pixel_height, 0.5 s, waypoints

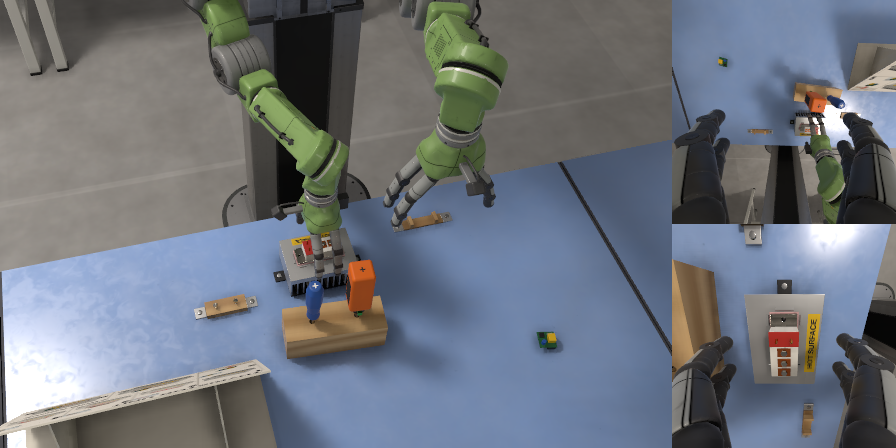R 24 1224 850, 0 100 -1, -30 1 96, 117, tips 18 -65 147, 18 67 148, -18 67 147, -18 -68 148. L 200 900 709, 0 100 0, -96 0 -28, 126, tips 18 74 147, 18 -74 147, -18 -74 147, -18 74 147. Base. Camera 1319, 4 81 59, 100 -5 0

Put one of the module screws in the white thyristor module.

R273256111500500500469t500512499i500478499m500477499r500522499 L438199419500500500500 B500500500
